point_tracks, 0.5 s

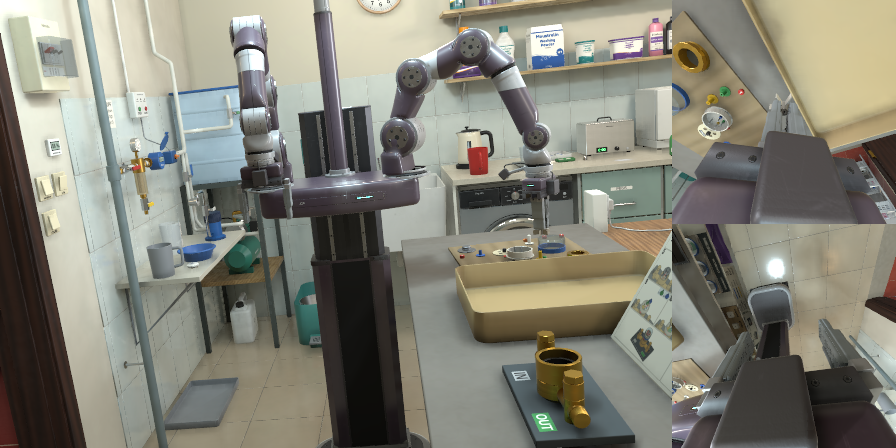R -164 -20 1509, 11 98 19, -99 9 8, 94. L 525 -1 1608, 11 98 19, -66 21 -72, 11. Base. Camera 1394, -11 -97 -20
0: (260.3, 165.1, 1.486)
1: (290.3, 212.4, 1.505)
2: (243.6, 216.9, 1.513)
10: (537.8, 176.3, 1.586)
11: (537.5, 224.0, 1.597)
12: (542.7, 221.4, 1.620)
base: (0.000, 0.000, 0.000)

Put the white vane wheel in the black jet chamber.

0: (260.0, 165.9, 1.482)
1: (290.1, 213.2, 1.501)
2: (243.3, 217.8, 1.510)
10: (538.2, 176.8, 1.582)
11: (538.8, 224.1, 1.598)
12: (542.1, 222.4, 1.612)
base: (0.101, 0.000, 0.007)
